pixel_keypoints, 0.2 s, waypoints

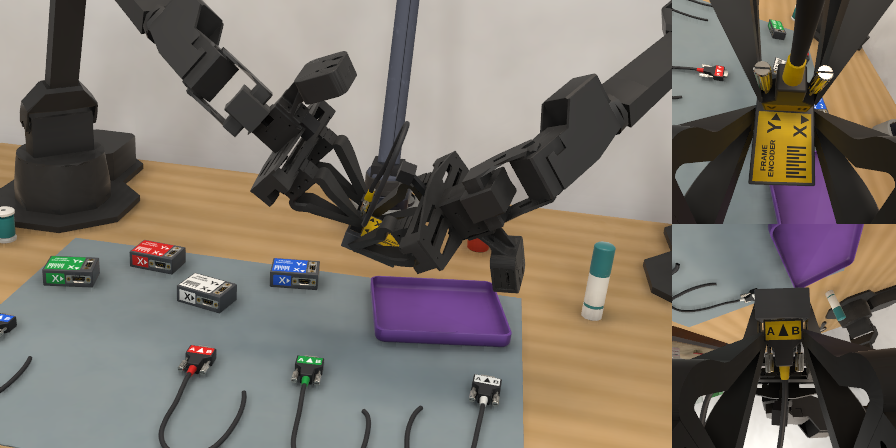R 24 -18 924, 73 65 22, 29 -59 75, 28. L 33 11 943, -76 29 59, 32 -62 72, 40. Camera 522, 6 -92 -40

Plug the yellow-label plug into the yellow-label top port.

R436357501517492502527456498 L625462500537491498523539501
